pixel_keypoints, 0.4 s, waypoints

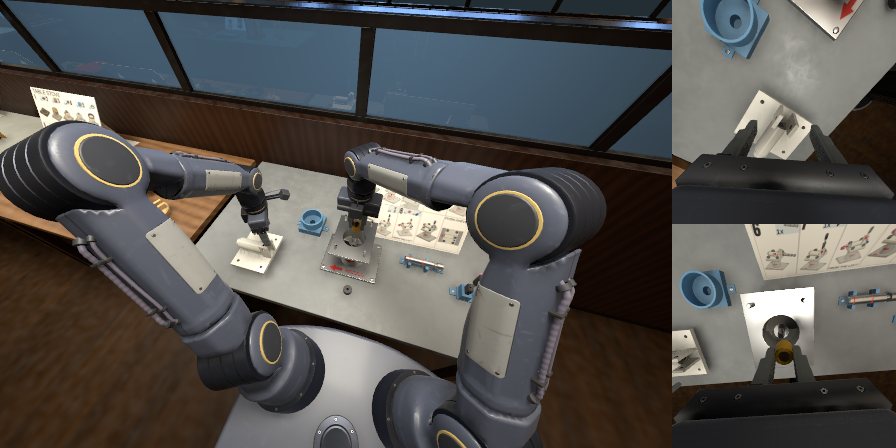R 62 1 663, 0 61 79, 96 22 -18, 24. L -226 26 729, 1 61 79, 22 77 -60, 75. Base. Camera 742, 0 -61 -79

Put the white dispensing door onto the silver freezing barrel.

R521463538513502531523506534 L402483543407535540421502536 B500500500
